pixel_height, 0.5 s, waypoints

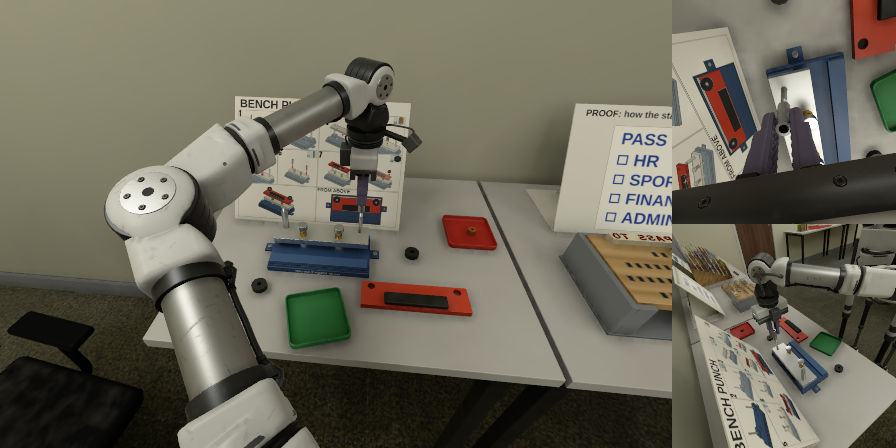R 54 373 532, 0 100 0, -10 0 -99, 13. Base. Head 5 40. Camera 516, 0 64 77, 100 0 0

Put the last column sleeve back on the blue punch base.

R361198138500500500490 B500500500 E500500
